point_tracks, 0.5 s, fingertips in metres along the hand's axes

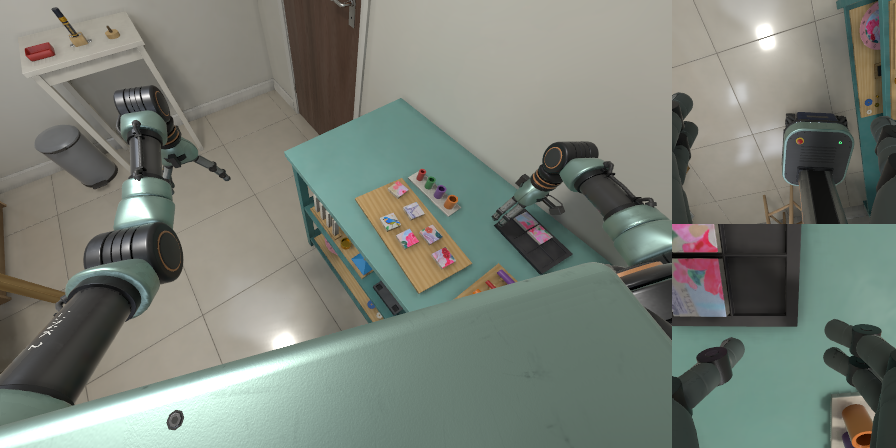R 516 -30 777, 1 50 87, -86 45 -25, 59, tips 0 -39 146, 12 38 147, -12 38 147. L -381 -116 718, 0 50 87, 97 -22 13, 126, tips 0 75 145, 12 -74 147, -12 -74 147. Base. Camera 727, 0 -50 -87
0: (534.1, 188.4, 0.673)
1: (516.9, 207.3, 0.787)
2: (498.5, 219.0, 0.767)
3 thumb: (0.000, -0.039, 0.146)
4 index: (0.012, 0.038, 0.147)
5 middle: (-0.012, 0.038, 0.147)
10: (173.7, 148.5, 0.614)
11: (224.0, 175.8, 0.727)
12: (169.3, 186.2, 0.709)
13 thumb: (0.000, 0.075, 0.145)
14 index: (0.012, -0.074, 0.147)
15 middle: (-0.012, -0.074, 0.147)
base: (0.000, 0.000, 0.000)

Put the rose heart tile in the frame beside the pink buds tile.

0: (484.2, 172.6, 0.692)
1: (473.8, 192.7, 0.807)
2: (455.6, 204.6, 0.785)
10: (173.7, 148.6, 0.614)
11: (224.1, 175.8, 0.727)
12: (169.4, 186.3, 0.709)
